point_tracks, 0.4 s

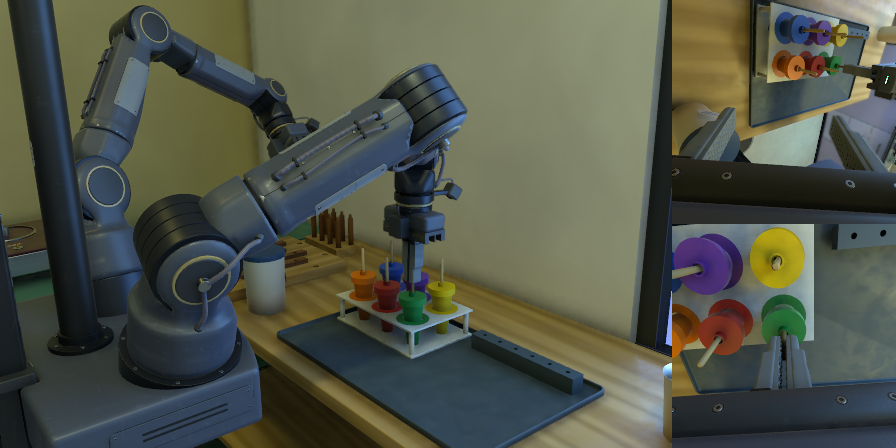R 137 91 1232, 1 97 26, 58 20 -79, 4. L -59 -81 1436, 41 86 -29, 42 -46 -78, 91. Base. Camera 1380, -4 -96 -28
0: (412.8, 208.7, 1.201)
1: (406.9, 272.0, 1.242)
2: (415.8, 275.5, 1.223)
10: (284.3, 136.6, 1.471)
11: (317.4, 170.3, 1.393)
12: (296.5, 197.2, 1.479)
base: (0.000, 0.000, 0.000)

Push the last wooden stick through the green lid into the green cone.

0: (413.3, 209.2, 1.201)
1: (404.6, 271.4, 1.247)
2: (418.8, 277.0, 1.217)
10: (284.3, 136.6, 1.471)
11: (317.4, 170.3, 1.393)
12: (296.6, 197.2, 1.479)
